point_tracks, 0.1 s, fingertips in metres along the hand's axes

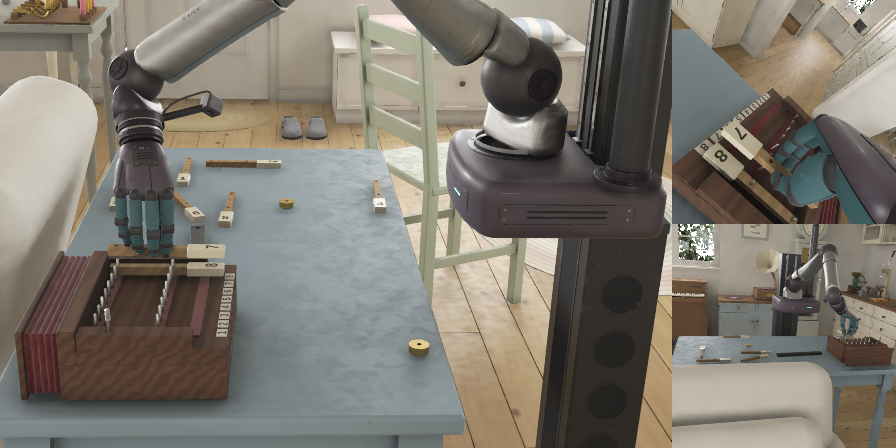R -236 27 1351, 0 95 30, 24 30 -93, 7, tips 15 36 124, 21 59 126, 5 57 125, -13 54 122, -27 54 109. Base. Camera 1431, 2 -93 -36
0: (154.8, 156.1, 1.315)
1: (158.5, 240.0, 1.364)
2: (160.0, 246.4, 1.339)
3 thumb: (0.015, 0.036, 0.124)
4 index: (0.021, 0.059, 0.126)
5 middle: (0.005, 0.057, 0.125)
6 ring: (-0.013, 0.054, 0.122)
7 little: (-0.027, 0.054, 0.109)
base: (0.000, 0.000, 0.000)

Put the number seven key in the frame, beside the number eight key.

0: (153.9, 165.2, 1.316)
1: (157.3, 249.8, 1.361)
2: (158.4, 254.5, 1.342)
3 thumb: (0.015, 0.051, 0.118)
4 index: (0.020, 0.048, 0.123)
5 middle: (0.005, 0.054, 0.124)
6 ring: (-0.013, 0.051, 0.121)
